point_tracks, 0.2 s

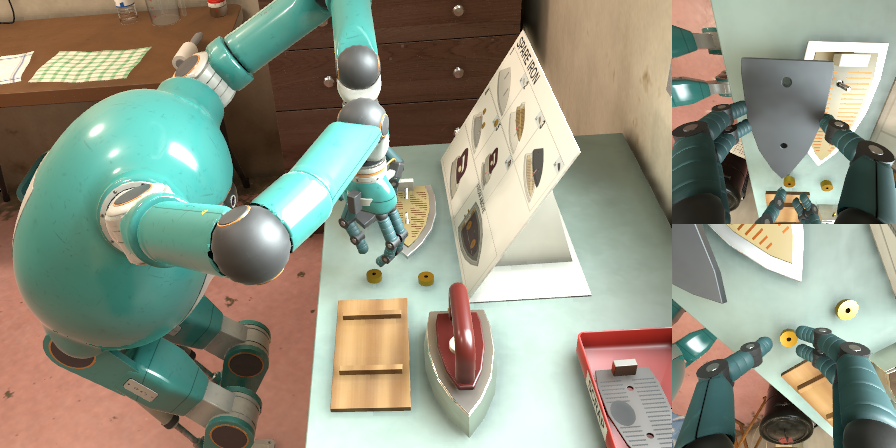R 61 42 1252, 10 80 59, 80 29 -53, 25, tips 0 -22 145, 12 21 147, -12 21 146. L 54 -64 1389, 8 82 57, 99 -1 -12, 74, tips 0 47 145, 12 -45 147, -12 -42 147. Base. Camera 830, -9 -80 -59
0: (367.4, 187.4, 1.181)
1: (361.3, 244.5, 1.264)
2: (384.3, 253.2, 1.240)
3: (0.000, -0.022, 0.145)
4: (0.012, 0.021, 0.147)
5: (-0.012, 0.021, 0.146)
10: (361.1, 128.5, 1.321)
11: (391.2, 187.3, 1.383)
12: (339.2, 188.2, 1.395)
13: (0.000, 0.047, 0.145)
14: (0.012, -0.045, 0.147)
15: (-0.012, -0.042, 0.147)
base: (0.000, 0.000, 0.000)

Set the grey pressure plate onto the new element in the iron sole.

0: (365.4, 192.2, 1.173)
1: (358.8, 250.0, 1.254)
2: (382.5, 257.9, 1.232)
3: (0.000, -0.021, 0.145)
10: (361.6, 130.5, 1.308)
11: (387.8, 189.4, 1.373)
12: (343.6, 190.8, 1.380)
13: (0.000, 0.006, 0.135)
14: (0.012, -0.011, 0.140)
15: (-0.012, -0.011, 0.140)
